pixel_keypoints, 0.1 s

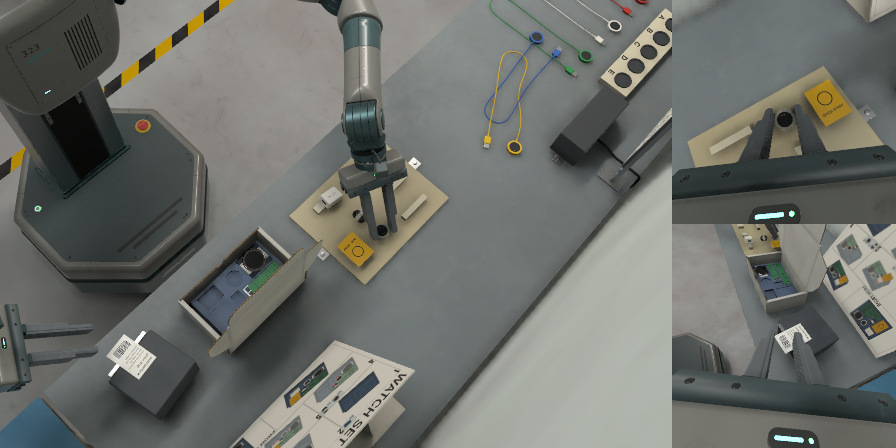R -429 201 1212, 64 4 76, 32 89 -32, 30. L 99 11 1488, 18 80 57, -90 36 -22, 33. Base. Camera 1395, 8 -37 -93

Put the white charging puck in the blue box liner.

R183681500 L537434496536511497556499496 B500500500
